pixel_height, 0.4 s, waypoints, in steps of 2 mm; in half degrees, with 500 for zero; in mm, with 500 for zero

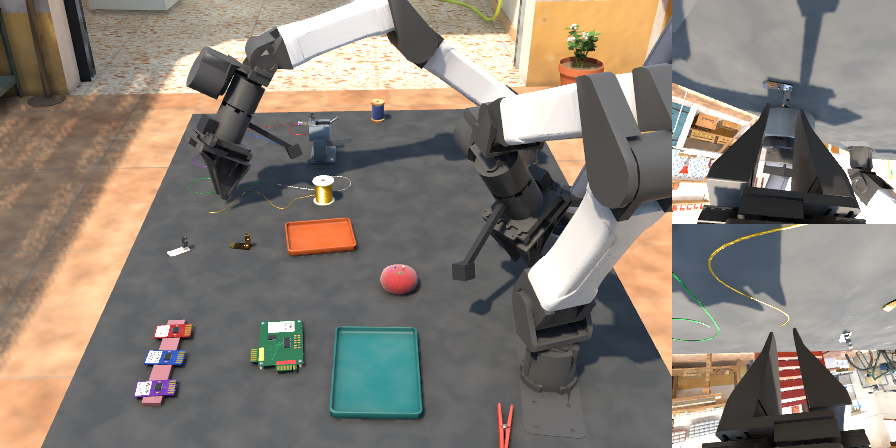R -212 621 1138, -46 83 -31, 52 -3 -85, 19. L 255 606 885, 48 82 31, -56 1 83, 28. Camera 1455, -1 52 85, 100 3 0

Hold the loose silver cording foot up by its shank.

R225203407503499502501 L526262420502498500500
